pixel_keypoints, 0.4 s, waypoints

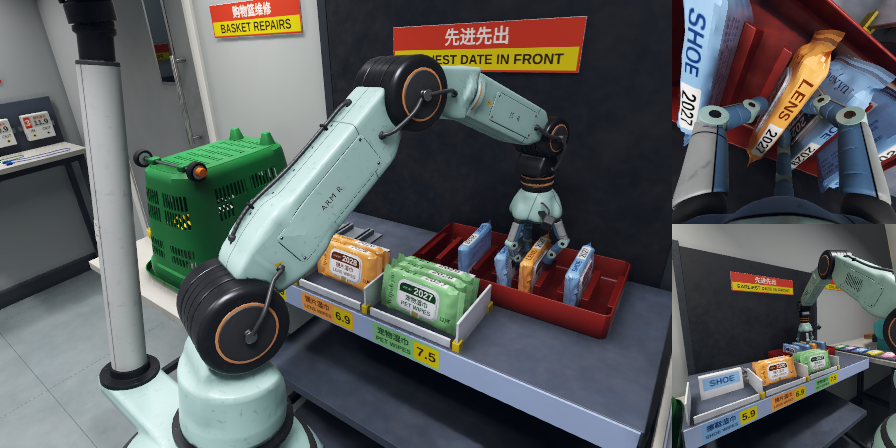R 407 65 912, 12 91 40, -77 -17 61, 42, tips 0 -29 147, 24 15 146, -25 14 146. Base. Camera 556, -8 -90 -43

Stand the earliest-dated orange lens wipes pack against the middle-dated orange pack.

R697470503704553509682546497t500511497i489493496m512494496 B499500500
